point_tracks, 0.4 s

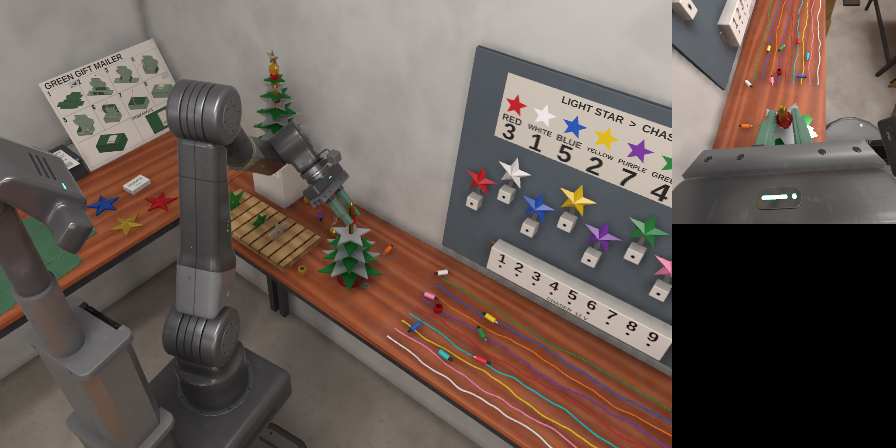R 35 -19 1337, 61 76 21, -51 58 -63, 21. Base. Camera 1112, 0 -73 -68
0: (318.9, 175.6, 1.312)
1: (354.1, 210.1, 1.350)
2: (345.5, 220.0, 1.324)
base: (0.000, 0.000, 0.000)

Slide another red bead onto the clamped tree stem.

0: (319.1, 186.8, 1.334)
1: (351.6, 222.8, 1.366)
2: (347.5, 227.7, 1.353)
